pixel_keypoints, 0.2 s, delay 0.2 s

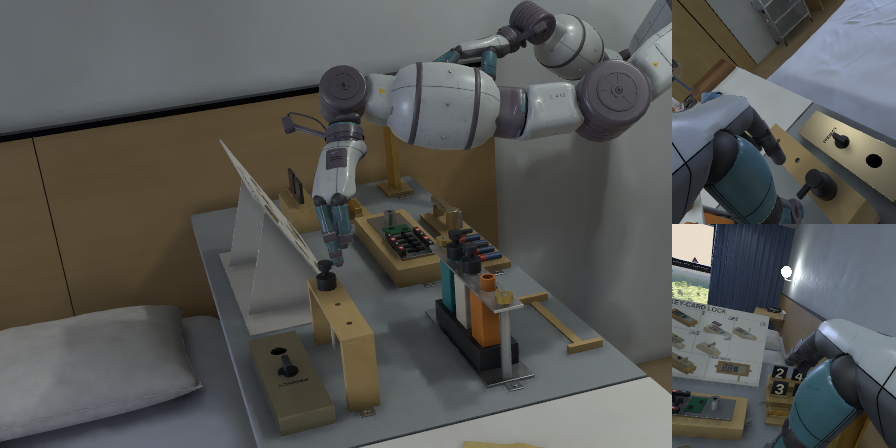R 286 -296 1983, -30 95 -4, -95 -30 -7, 119, tips 21 -14 152, 30 130 154, 6 130 154. L 6 37 1406, 13 93 34, 10 -35 93, 30, tips 21 -23 153, 22 -92 155, 9 -55 92. Camera 737, -10 -93 -36

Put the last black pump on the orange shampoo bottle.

R637234500651321500594293500t500500500i500500500m500500500 L478432499487527502487546499t500500500i500499500m500500500
